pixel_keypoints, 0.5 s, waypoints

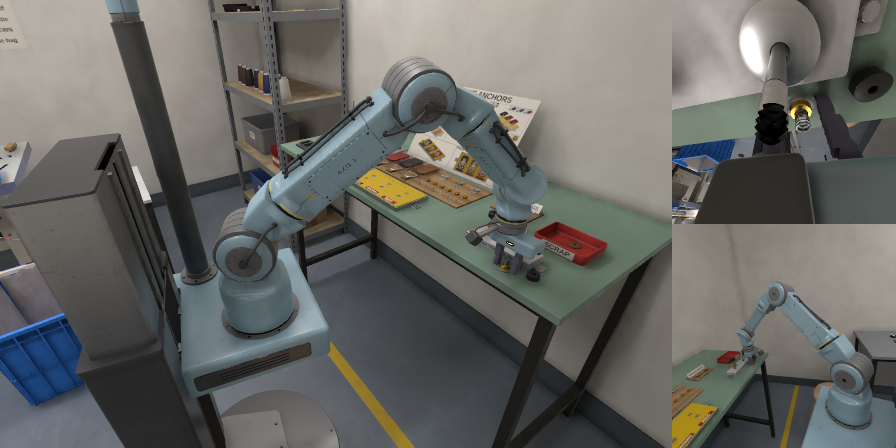R 385 85 847, 3 86 51, 54 42 -73, 33. Base. Camera 1386, -3 -86 -52

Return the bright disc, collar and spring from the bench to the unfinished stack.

R674482495654542493671556499 B500500500
